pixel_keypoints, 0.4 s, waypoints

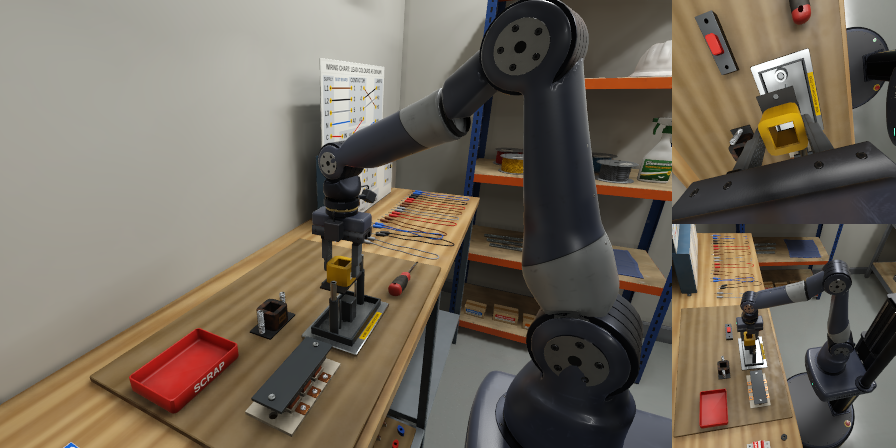R 12 90 733, 0 93 36, 89 16 -42, 52. Base. Camera 489, -1 -93 -36

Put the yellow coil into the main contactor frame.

R512490494497567492524577497
